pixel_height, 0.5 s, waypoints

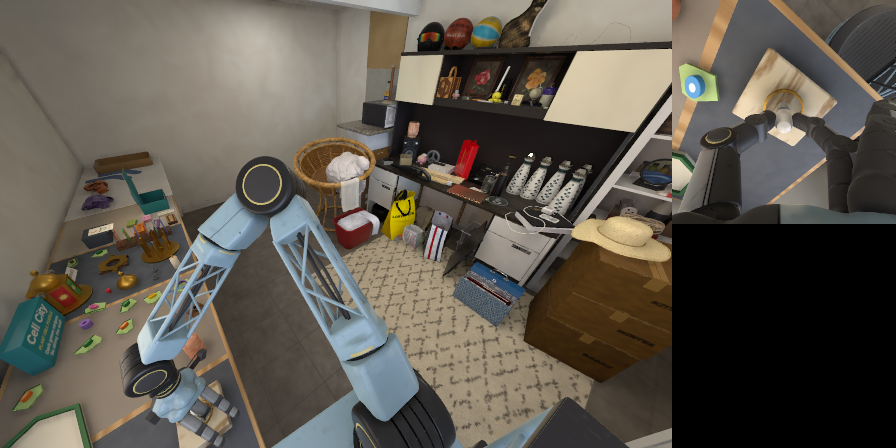R -403 803 213, 1 100 0, 94 -1 -34, 18, tips 0 -22 175, 30 117 164, 0 19 177, -30 120 161. Base. Camera 894, 0 58 81, 100 0 0

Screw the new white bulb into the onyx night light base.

R194408092500558500485t500524489i500492506m500464482r500485510 B500500500
